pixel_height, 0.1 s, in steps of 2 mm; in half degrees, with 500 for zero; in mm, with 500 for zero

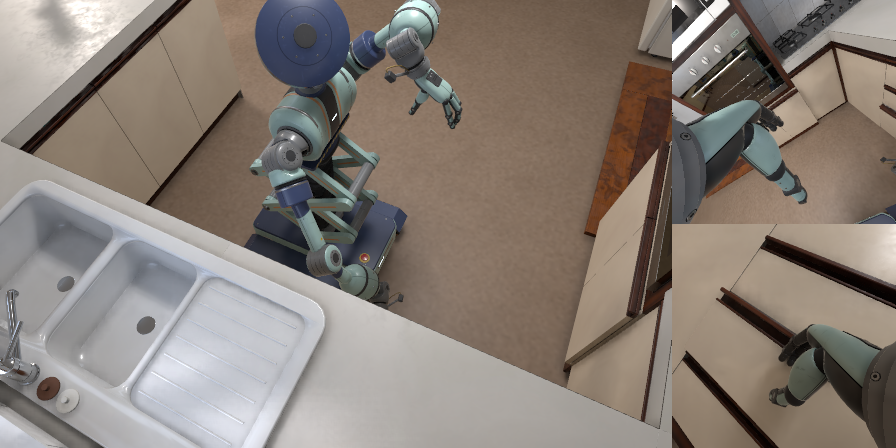R 64 1655 472, -1 74 -67, -1 -67 -74, 47, tips 15 16 124, 24 78 126, 6 79 125, -10 40 66. L 200 932 899, 0 100 0, -90 0 44, 96, tips 15 12 123, 21 -106 124, 4 -106 125, -13 -107 122. Camera 2034, -6 85 52, 100 7 0

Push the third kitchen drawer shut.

R382353189500500500501i500500500m500501500r500500500 L431116551
